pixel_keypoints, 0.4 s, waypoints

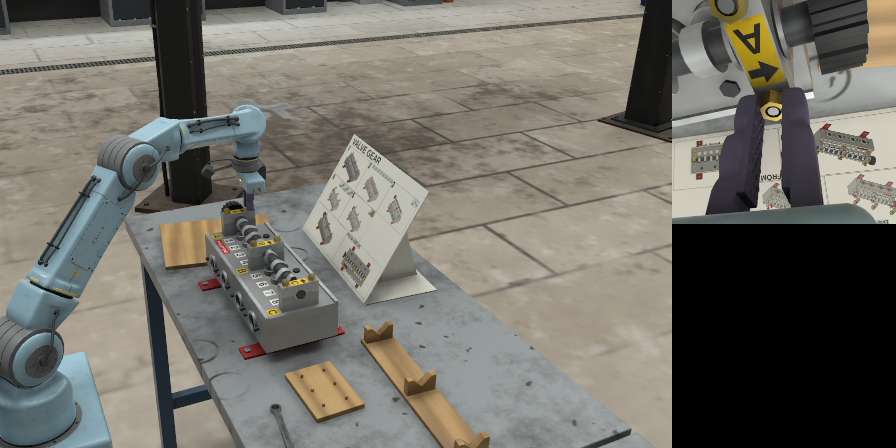R -213 -52 1803, -2 90 43, -38 -41 83, 12. Base. Camera 922, 1 -90 -43

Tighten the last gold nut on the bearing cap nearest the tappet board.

R413397500412469503417464497 B500499500
